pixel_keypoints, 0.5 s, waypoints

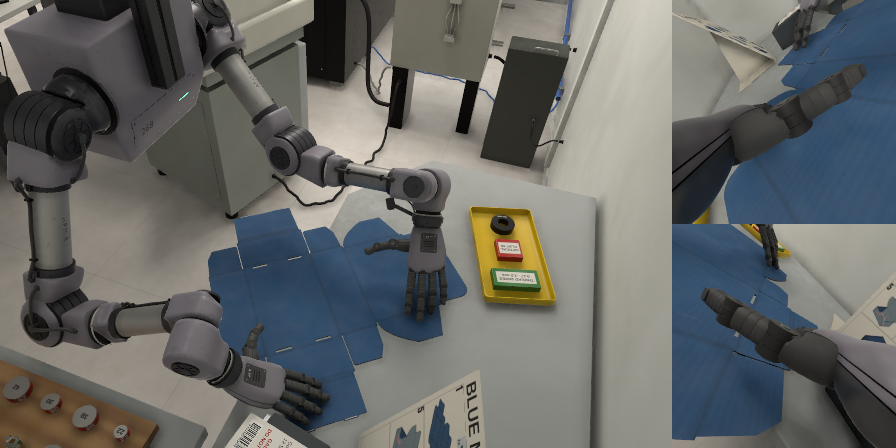R -129 322 952, -4 69 72, 100 2 4, 96, tips 120 30 46, 30 142 99, 5 157 98, -20 144 99, -44 122 85. L 172 130 1138, 0 71 70, 10 -70 71, 96, tips 120 -30 46, 30 -139 102, 5 -154 102, -18 -128 108, -43 -115 91. Base. Camera 1695, 1 -70 -71

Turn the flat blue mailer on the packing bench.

R427714512400759511457761513t500500500i499490509m500491511r501490509l500499500 L581535507574559507575620508t500500501i500500500m500500499r500500502l498495496 B501500500
